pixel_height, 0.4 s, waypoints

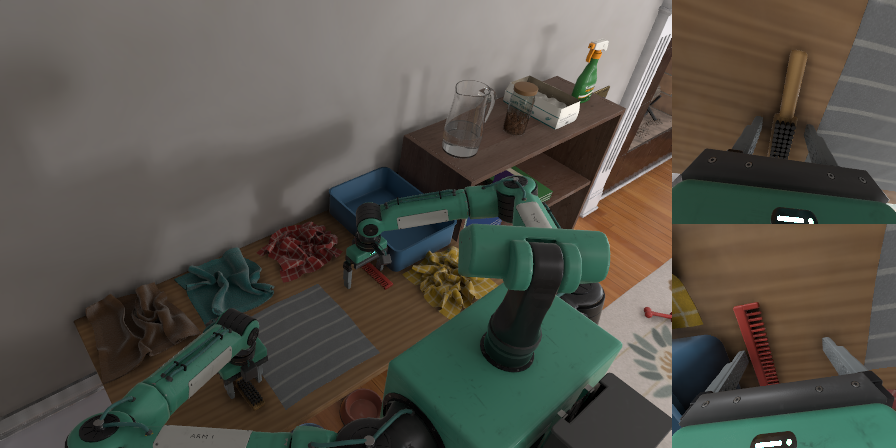R 124 1143 1082, 0 100 0, -79 0 -62, 110. L -171 1142 717, 0 100 0, 79 0 62, 62. Base. Camera 1158, 3 66 75, 100 -4 0

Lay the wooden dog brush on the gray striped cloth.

R363274011500499501500 L244383016501500500500 B500500500
